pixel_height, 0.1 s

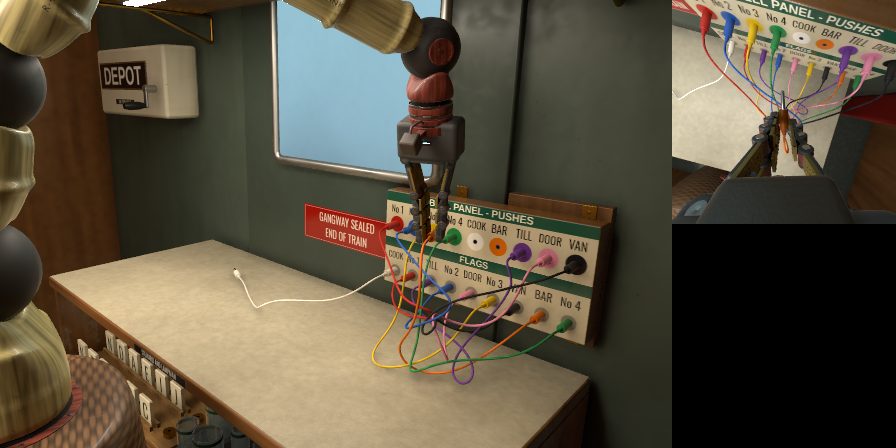R 156 217 810, 9 98 19, 89 0 -45, 14. Base. Camera 486, 0 25 97, 100 -1 0

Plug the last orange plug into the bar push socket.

R457234254500524499486 B500500500
